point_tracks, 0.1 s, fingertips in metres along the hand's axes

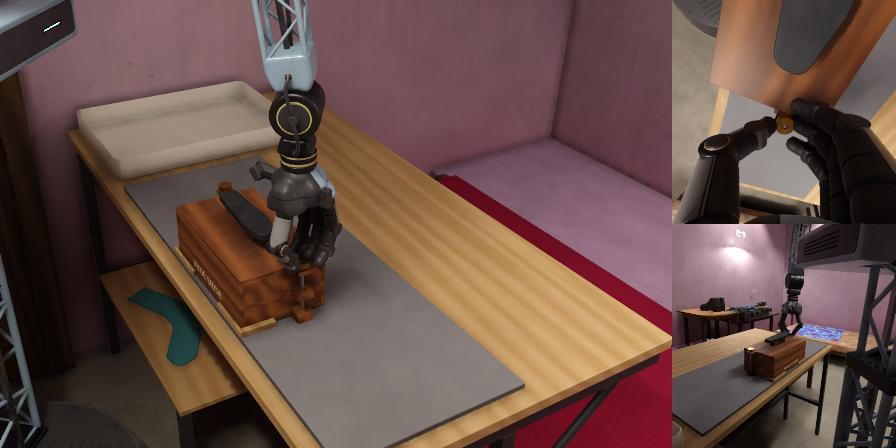R -62 55 1368, -1 85 52, 62 -41 67, 21, tips 0 -22 175, 30 16 176, 0 23 179, -30 15 176. Camera 891, 2 -86 -51
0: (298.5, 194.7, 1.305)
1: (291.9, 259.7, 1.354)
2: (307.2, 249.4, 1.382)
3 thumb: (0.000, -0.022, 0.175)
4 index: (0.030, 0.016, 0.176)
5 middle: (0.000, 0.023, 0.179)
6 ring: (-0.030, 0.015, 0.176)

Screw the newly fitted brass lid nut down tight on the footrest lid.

0: (298.1, 194.1, 1.307)
1: (292.7, 255.9, 1.364)
2: (306.8, 252.5, 1.373)
3 thumb: (0.000, -0.014, 0.172)
4 index: (0.030, 0.017, 0.177)
5 middle: (0.000, 0.014, 0.176)
